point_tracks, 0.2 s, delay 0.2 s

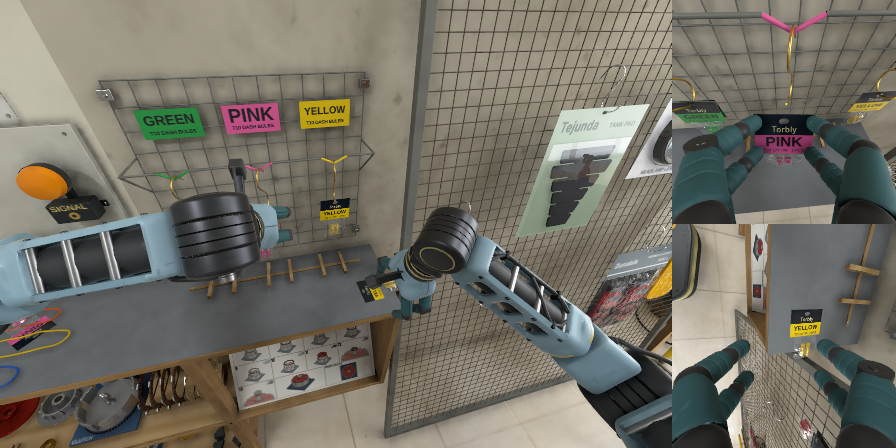R 123 136 531, -10 52 85, -30 -83 47, 66, tips 19 -41 131, 19 41 131, -19 41 131, -19 -41 131. L -136 3 456, -12 -3 99, 99 -9 12, 44, tips 18 30 131, 19 -30 131, -19 -30 131, -19 30 131. Base. Head 0 37. Camera 519, 0 -80 -61
0: (416.7, 267.5, 0.429)
1: (404.3, 310.3, 0.511)
2: (387.0, 270.1, 0.551)
3: (0.019, -0.041, 0.131)
4: (0.019, 0.041, 0.131)
5: (-0.019, 0.041, 0.131)
6: (-0.019, -0.041, 0.131)
10: (242.0, 227.9, 0.337)
11: (276.3, 223.0, 0.460)
12: (239.0, 226.4, 0.453)
13: (0.018, 0.030, 0.131)
14: (0.019, -0.030, 0.131)
15: (-0.019, -0.030, 0.131)
16: (-0.019, 0.030, 0.131)
base: (0.000, 0.000, 0.000)
head: (-0.001, 0.649)

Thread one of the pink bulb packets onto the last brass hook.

0: (416.7, 267.4, 0.429)
1: (404.3, 310.3, 0.511)
2: (387.0, 270.1, 0.551)
10: (246.1, 215.7, 0.359)
11: (274.1, 215.3, 0.481)
12: (246.9, 217.7, 0.475)
13: (0.019, 0.021, 0.129)
14: (0.019, -0.017, 0.128)
15: (-0.019, -0.017, 0.128)
16: (-0.019, 0.016, 0.128)
